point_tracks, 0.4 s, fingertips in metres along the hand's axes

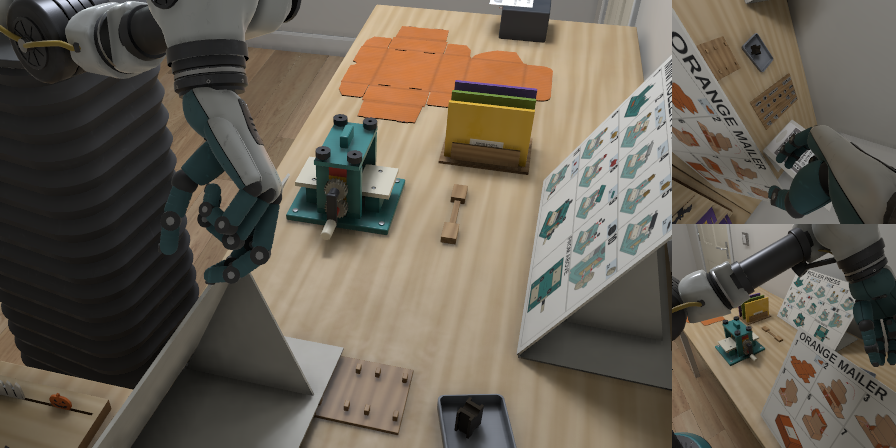R -120 26 619, -51 86 8, 86 51 1, 31, tips 15 24 124, 23 69 125, 6 70 125, -10 41 66, -21 39 59. Base. Camera 720, -1 -79 -61
0: (265.2, 131.5, 0.610)
1: (168.7, 238.0, 0.619)
2: (219.8, 268.4, 0.620)
3 thumb: (0.015, 0.024, 0.124)
4 index: (0.023, 0.069, 0.125)
5 middle: (0.006, 0.070, 0.125)
6 ring: (-0.010, 0.041, 0.066)
7 little: (-0.021, 0.039, 0.059)
base: (0.000, 0.000, 0.000)

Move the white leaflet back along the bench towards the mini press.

0: (272.6, 173.6, 0.632)
1: (179.2, 275.2, 0.642)
2: (228.7, 304.7, 0.643)
7 little: (-0.021, 0.039, 0.060)
